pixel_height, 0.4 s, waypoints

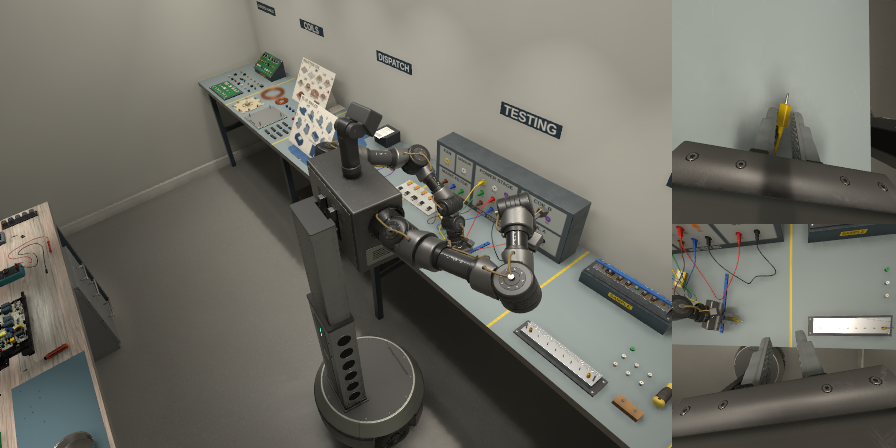R 467 1089 1031, 25 91 34, 72 6 -69, 30. L 356 1478 1308, 14 91 -40, -94 0 -33, 18. Base. Camera 1499, -8 66 74, 99 12 0

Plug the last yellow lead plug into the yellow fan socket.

R521247410 L461266030500500500482 B500500500
